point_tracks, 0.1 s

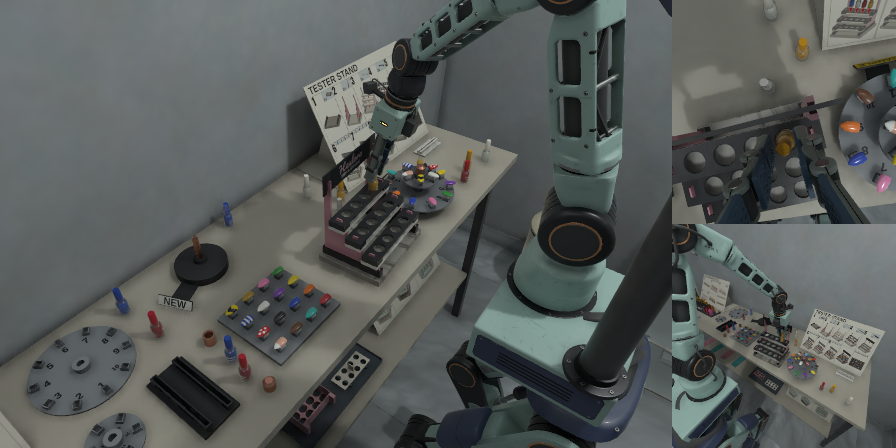R 89 -124 1096, -21 66 73, 54 -54 64, 23. Base. Camera 796, 0 -76 -65
0: (389.5, 125.8, 1.009)
1: (369.5, 172.8, 1.082)
2: (378.9, 164.0, 1.109)
base: (0.000, 0.000, 0.000)

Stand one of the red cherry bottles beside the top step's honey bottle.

0: (392.4, 118.2, 0.996)
1: (372.0, 166.3, 1.069)
2: (381.4, 157.5, 1.096)
